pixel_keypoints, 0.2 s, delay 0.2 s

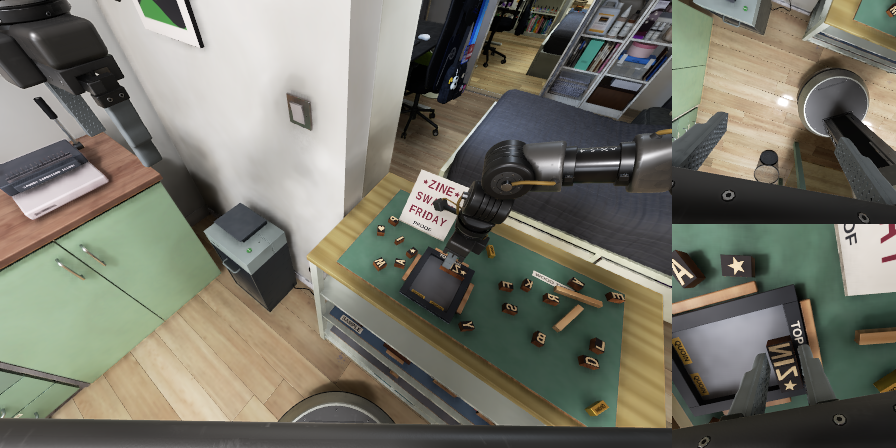R 294 89 677, -1 63 77, 63 -60 50, 30. L -266 -104 322, 0 64 77, 85 41 -33, 110. Camera 630, 0 -64 -77

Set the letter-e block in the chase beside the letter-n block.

R684508440650562449665544447 L195189498
